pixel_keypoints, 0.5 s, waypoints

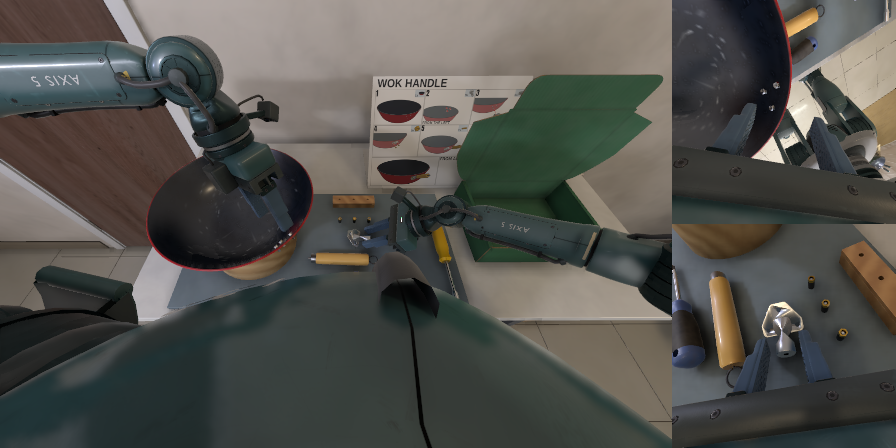R 85 33 623, -73 27 63, 19 -80 57, 34. L -105 -14 396, 26 72 65, 71 31 -63, 62. Base. Head 12 55. Camera 1364, 0 -57 -82

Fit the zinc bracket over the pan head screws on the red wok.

R572501512529531514530509507 L396384500 B500500500
